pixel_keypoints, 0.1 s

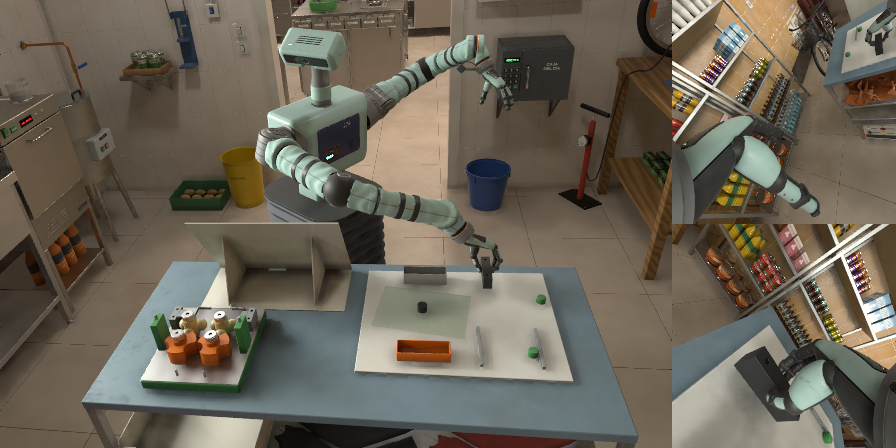R 418 122 1512, 18 93 32, 97 -12 -20, 18, tips 13 23 104, 19 54 105, 5 54 105. L 534 -402 1836, 9 85 52, -69 -33 64, 81, tips 13 10 103, 18 -89 104, 3 -89 105. Base. Camera 1003, -9 -85 -53

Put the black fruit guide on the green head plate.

R643503498642564497651563498t503525490i499488496m499488495 L659268500644317500670325500t500500500 B500500500
